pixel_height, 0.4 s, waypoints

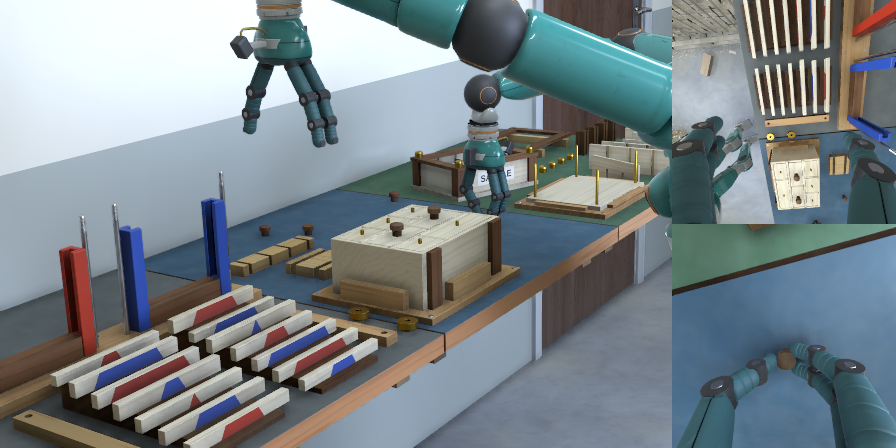R 266 573 2101, 0 100 0, 68 0 -73, 14, tips 0 -16 146, 12 15 147, -12 15 147. L -79 270 1450, 0 100 0, -70 0 71, 126, tips 0 75 145, 12 -74 147, -12 -74 147. Base. Camera 598, -1 27 96, 100 5 0

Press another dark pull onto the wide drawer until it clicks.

R482200049500500500486t500518491i500486494m500485493 B500500500
